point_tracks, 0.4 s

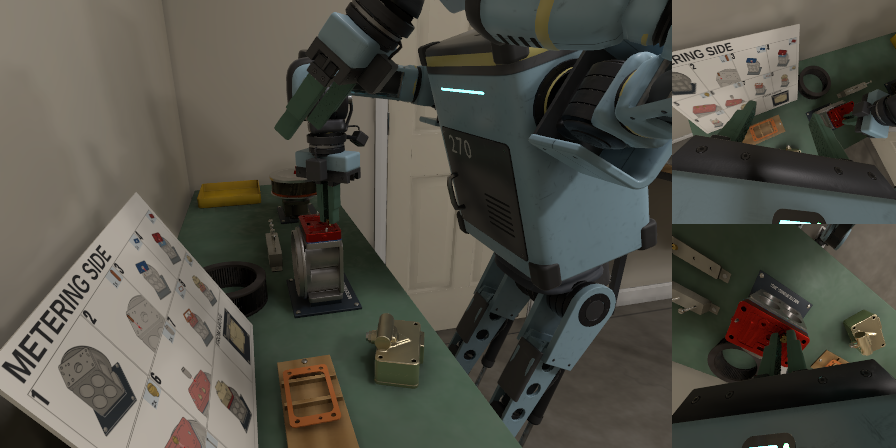R -12 -16 799, 3 94 35, 84 17 -52, 10. L -36 -120 496, -59 65 49, 36 -33 87, 75. Base. Camera 1276, -3 -94 -35
0: (326.0, 150.8, 0.758)
1: (322.0, 213.4, 0.807)
2: (335.0, 215.9, 0.792)
10: (368.0, 30.6, 0.437)
11: (319.7, 115.6, 0.537)
12: (284.6, 125.3, 0.455)
base: (0.000, 0.000, 0.000)

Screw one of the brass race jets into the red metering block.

0: (326.1, 152.2, 0.758)
1: (324.0, 215.1, 0.805)
2: (332.9, 216.7, 0.795)
